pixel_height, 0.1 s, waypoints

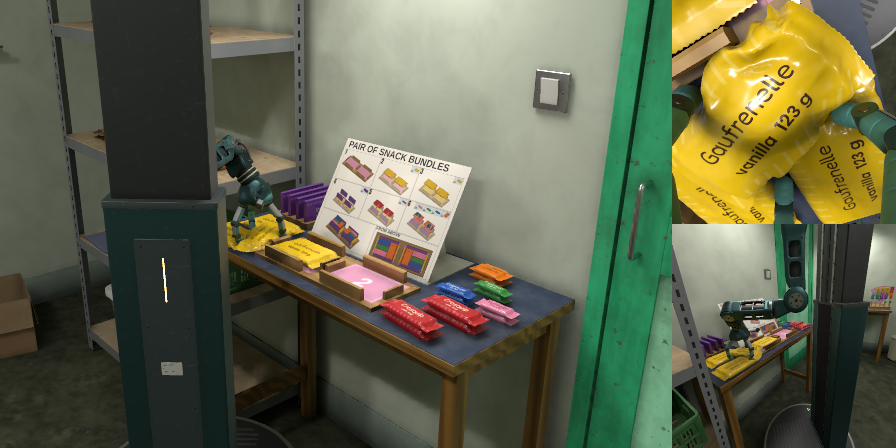R -216 706 1846, 0 100 4, -97 -1 25, 108, tips 0 -82 152, 46 27 152, -45 26 153. Base. Camera 730, 0 34 94, 100 -1 0

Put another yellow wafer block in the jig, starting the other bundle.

R254233022500500501480t500523501i496498500m503498500 B501500500
